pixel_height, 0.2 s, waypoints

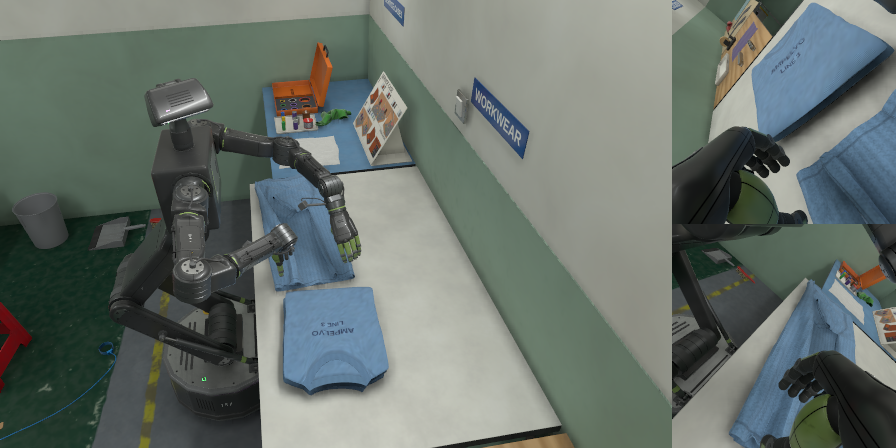R -207 1087 1194, 0 100 0, -22 0 97, 52, tips 15 13 124, 21 81 125, 4 80 126, -13 80 122, -28 83 109. L 1 1086 1251, 16 99 4, -22 0 98, 52, tips 15 -14 124, 21 -80 125, 4 -80 125, -12 -81 121, -27 -83 109. Base. Camera 1173, -1 61 79, 100 2 0

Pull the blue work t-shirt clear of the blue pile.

R279268071500501500501t500500500r500500500l500499501 L344255072500500500500t500500500i500501500m500499500r500500500l499500500 B500500500
